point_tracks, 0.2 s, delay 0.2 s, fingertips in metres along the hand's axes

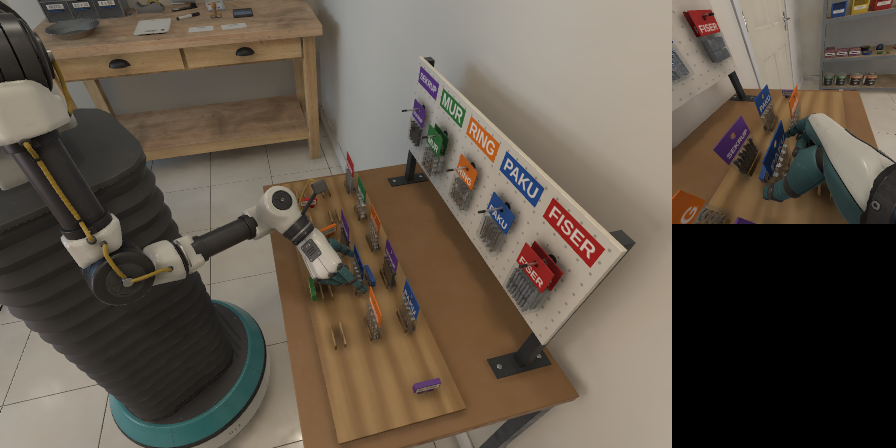R 44 101 803, 69 38 62, 23 69 -68, 57, tips 15 -2 125, 15 96 126, 6 44 74, -10 41 66, -22 39 59. Base. Camera 716, -1 -70 -71
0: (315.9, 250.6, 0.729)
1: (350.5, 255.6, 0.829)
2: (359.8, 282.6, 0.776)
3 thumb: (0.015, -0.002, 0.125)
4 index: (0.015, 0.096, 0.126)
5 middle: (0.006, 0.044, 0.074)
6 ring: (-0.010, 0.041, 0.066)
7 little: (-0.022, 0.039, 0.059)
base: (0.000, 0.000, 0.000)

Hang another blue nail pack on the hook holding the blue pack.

0: (316.2, 251.0, 0.730)
1: (352.5, 261.1, 0.819)
2: (358.1, 277.2, 0.788)
3 thumb: (0.015, 0.017, 0.124)
4 index: (0.015, 0.078, 0.125)
5 middle: (0.006, 0.044, 0.073)
6 ring: (-0.010, 0.041, 0.065)
7 little: (-0.021, 0.039, 0.058)
